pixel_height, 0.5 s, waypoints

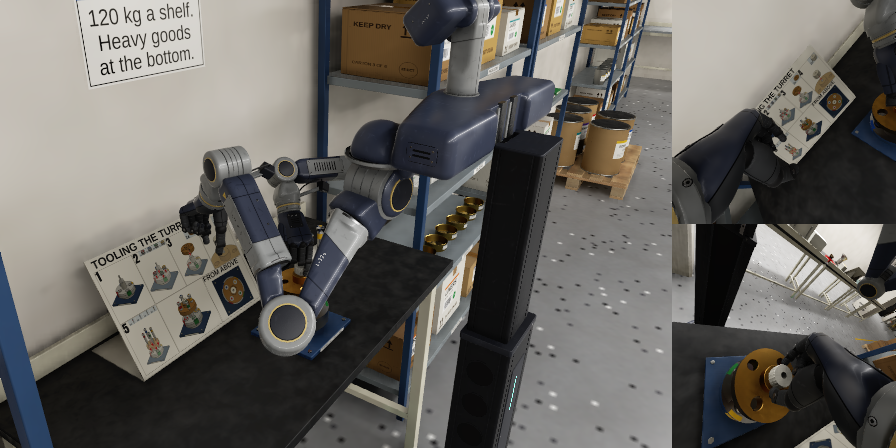R -67 701 1204, 0 100 -1, 37 -1 -93, 24, tips 15 19 125, 15 74 126, 7 43 74, -10 40 66, -21 39 59. L -245 551 1030, 0 100 0, 64 0 -77, 24, tips 15 -19 125, 15 -74 125, 6 -43 74, -10 -40 66, -21 -39 60. Base. Camera 892, 1 44 90, 100 -2 0

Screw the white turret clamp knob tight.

R301265191500501500480t499506500i500494500m500500499r500500500l500500500 L211242341t500501500i500500500m500500499r500500500l500500500 B500500500
